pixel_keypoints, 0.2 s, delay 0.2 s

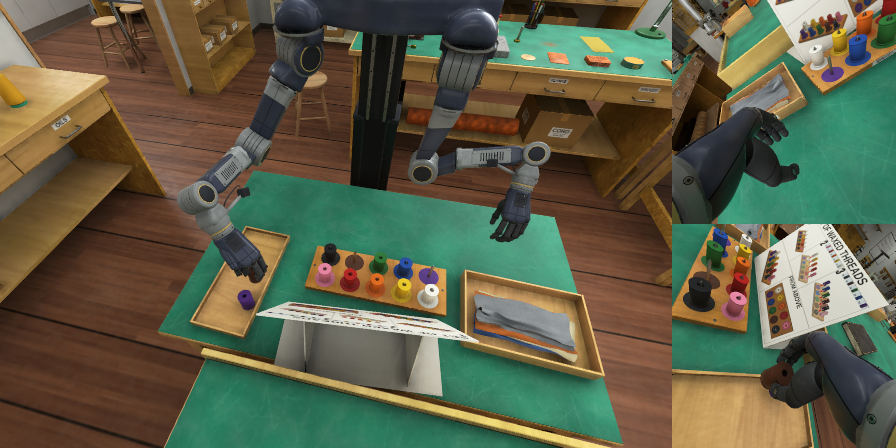R -223 121 828, 0 64 76, 77 49 -41, 31, tips 15 23 124, 24 69 125, 6 69 125, -10 42 56, -22 41 51. L 490 14 951, -12 61 78, 22 -75 62, 47, tips 15 -16 124, 21 -78 125, 4 -78 125, -13 -78 122, -28 -80 109. Base. Camera 836, 0 -64 -77

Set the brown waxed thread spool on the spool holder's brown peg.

R436506496439543494447555500t501511497i499494498m500495498r500500500l500500500 L678467500655495497657516503t500500500i500500500r500500500l500500500 B500500500
